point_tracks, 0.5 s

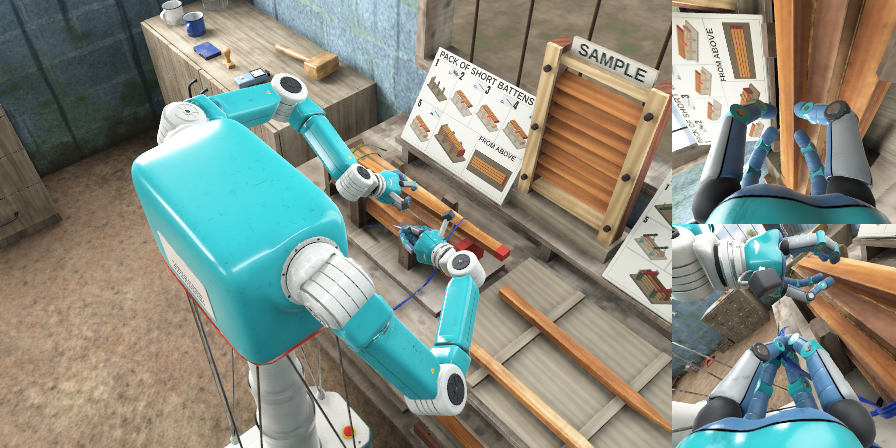R 173 19 1480, -52 -39 76, 33 73 60, 0, tips 0 -4 125, 7 0 126, 0 4 127, -7 0 127. L 186 -90 1599, 66 4 75, 13 98 -18, 30, tips 0 24 121, 20 0 122, 0 -19 122, -27 0 123. Base. Camera 2093, -6 -70 -71
0: (437.6, 251.6, 1.389)
1: (404.7, 227.7, 1.474)
2: (406.8, 233.6, 1.486)
3: (0.000, -0.004, 0.125)
4: (0.007, 0.000, 0.126)
5: (0.000, 0.004, 0.127)
6: (-0.007, 0.000, 0.127)
10: (377.5, 185.1, 1.509)
11: (406.8, 198.2, 1.594)
12: (403.9, 180.1, 1.603)
13: (0.000, 0.024, 0.121)
14: (0.020, 0.000, 0.122)
15: (0.000, -0.019, 0.122)
16: (-0.027, 0.000, 0.123)
base: (0.000, 0.000, 0.000)

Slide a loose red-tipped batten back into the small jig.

0: (437.6, 251.7, 1.389)
1: (404.8, 227.8, 1.474)
2: (406.9, 233.7, 1.486)
3: (0.000, 0.015, 0.114)
4: (-0.018, 0.000, 0.107)
5: (0.000, -0.024, 0.111)
6: (0.020, 0.000, 0.109)
10: (372.8, 166.7, 1.510)
11: (393.5, 194.2, 1.596)
12: (392.7, 174.0, 1.617)
13: (0.000, 0.026, 0.122)
14: (0.026, 0.000, 0.123)
15: (0.000, -0.026, 0.123)
